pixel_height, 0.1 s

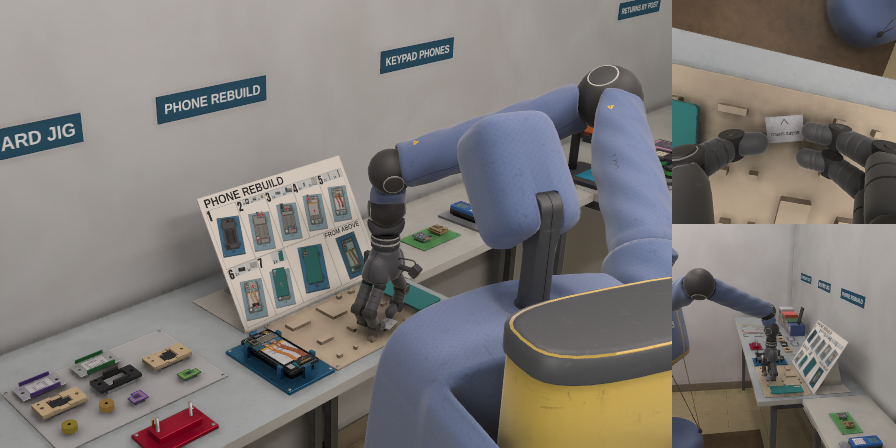R 108 922 1607, 0 100 0, -62 0 -79, 32, tips 0 -28 158, 15 28 160, -15 24 159. Base. Camera 935, 0 40 92, 100 -1 0

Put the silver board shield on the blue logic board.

R379313032500501500485t500502499i500497499m500500500 B500500500
